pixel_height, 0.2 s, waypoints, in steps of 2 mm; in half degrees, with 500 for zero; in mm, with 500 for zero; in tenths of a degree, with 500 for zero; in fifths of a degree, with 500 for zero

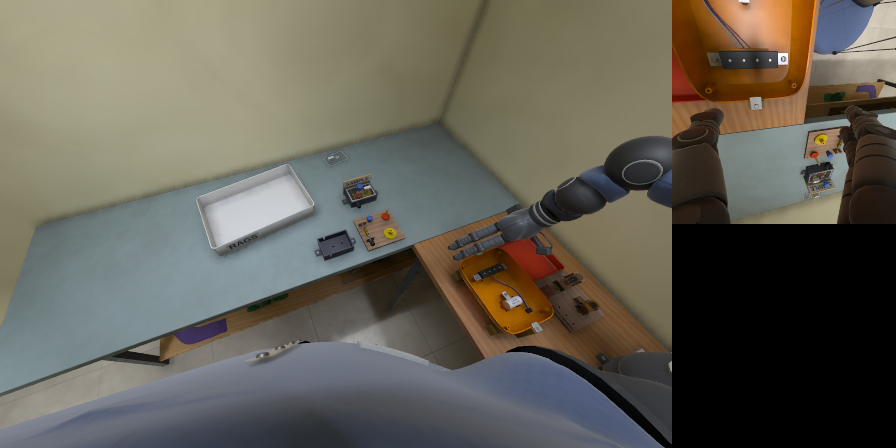R 420 638 342, -27 96 9, -92 -23 -30, 152, tips 0 -92 177, 15 90 178, -15 90 178. Base. Head 3 57. Camera 1610, 0 84 55, 100 1 0

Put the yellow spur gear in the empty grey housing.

R467242487503487500500 B500500500 E501499
